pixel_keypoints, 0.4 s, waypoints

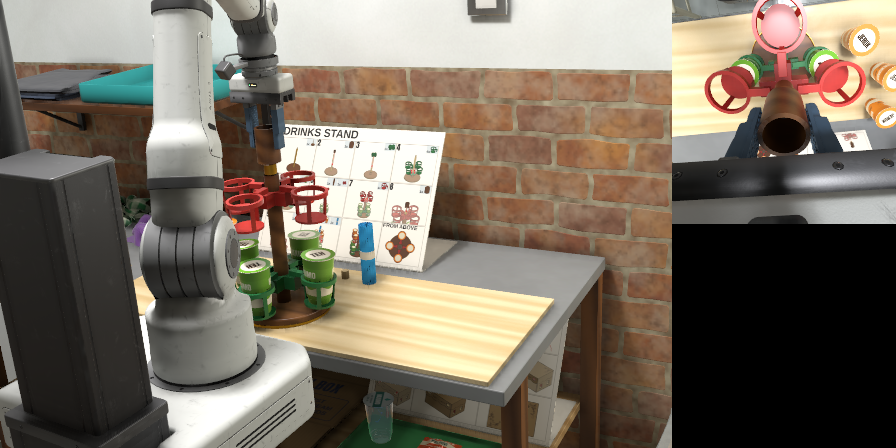R -124 -150 1620, 8 94 33, -85 -11 52, 43. Camera 714, -8 -94 -32

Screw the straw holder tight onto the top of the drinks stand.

R424276500431380493432369507
